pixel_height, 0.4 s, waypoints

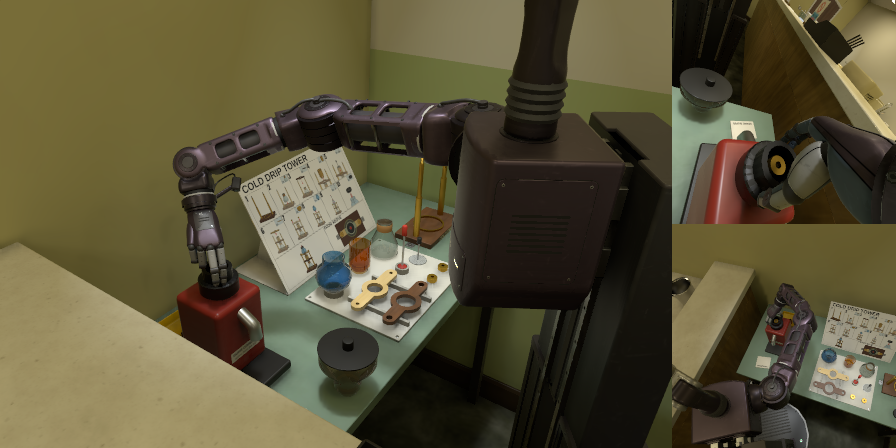R -230 607 881, 0 100 -1, 31 -1 -95, 64, tips 13 1 105, 19 77 105, 5 78 105, -8 34 56, -18 33 50. Base. Camera 860, 0 50 87, 100 0 0

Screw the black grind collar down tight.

R215267253501482500500t500500500i500500500m500501500r500500500l500500499 B500500500
